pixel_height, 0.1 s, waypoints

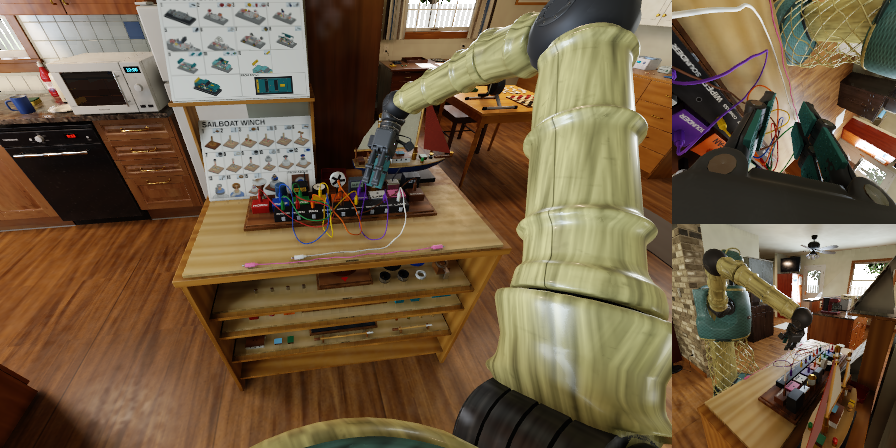R 115 429 731, -30 77 -57, -40 -64 -65, 33. Base. Head -29 39. Camera 620, 0 64 77, 100 0 0

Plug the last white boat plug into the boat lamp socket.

R363187181492516495499 B500500500 E499497
